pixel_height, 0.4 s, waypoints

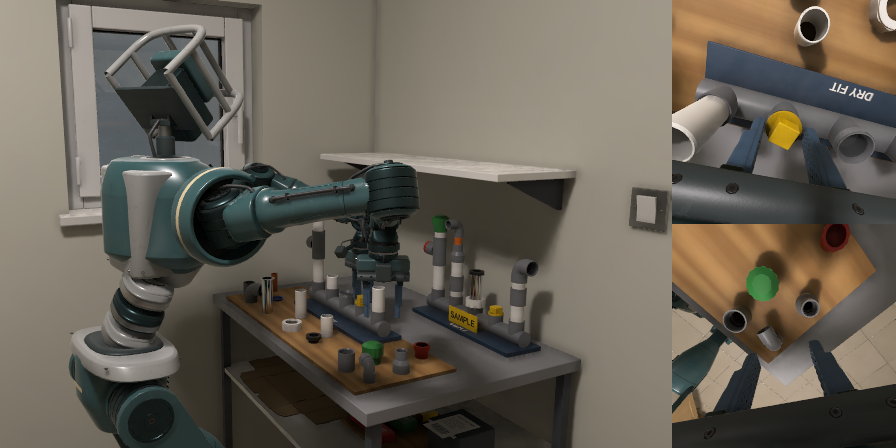R 103 412 1313, 0 100 1, 100 0 -3, 54. L 74 464 1613, 0 100 1, -52 -1 85, 42. Base. Camera 568, 0 17 99, 100 -1 0

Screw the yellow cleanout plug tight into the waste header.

R381310156 L361295104501393499500 B500500500
